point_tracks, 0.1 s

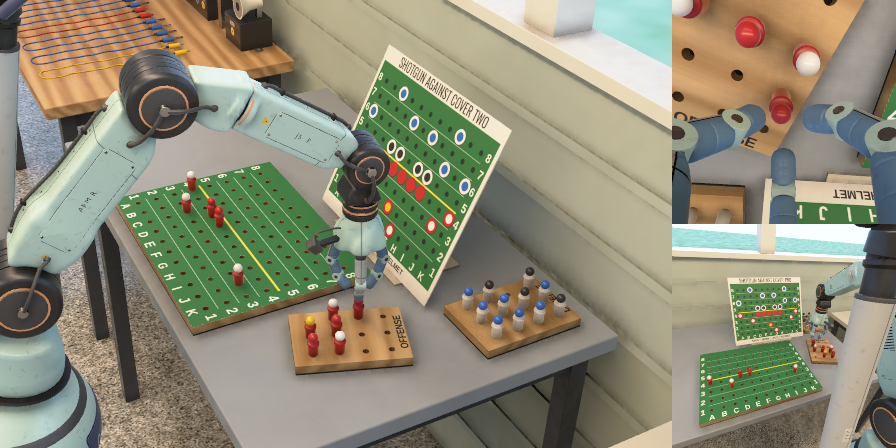R 38 106 1669, -1 83 55, -5 -55 83, 29, tips 0 -23 146, 19 12 147, -20 11 146. Base. Camera 1092, 1 -84 -55
0: (358.8, 226.6, 1.603)
1: (357.8, 292.9, 1.649)
2: (356.0, 275.7, 1.690)
3: (0.000, -0.023, 0.146)
4: (0.019, 0.012, 0.147)
5: (-0.020, 0.011, 0.146)
base: (0.000, 0.000, 0.000)

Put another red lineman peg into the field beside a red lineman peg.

0: (358.9, 226.7, 1.602)
1: (358.4, 293.1, 1.647)
2: (356.5, 275.9, 1.689)
3: (0.000, -0.023, 0.147)
4: (0.019, 0.011, 0.147)
